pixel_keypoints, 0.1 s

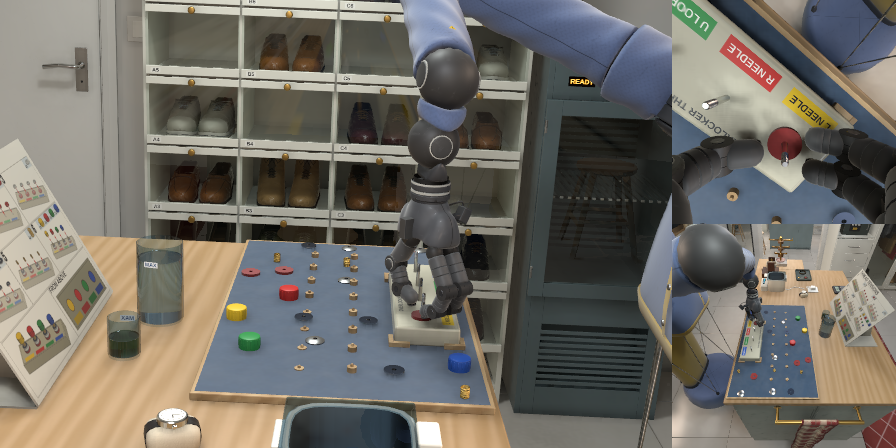R 134 131 1512, -4 96 29, 56 26 -78, 33, tips 0 -29 159, 15 27 160, -15 27 160. Camera 610, 4 -96 -29

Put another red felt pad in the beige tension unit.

R585484500568586501592603499t500501500i500500500m500500500
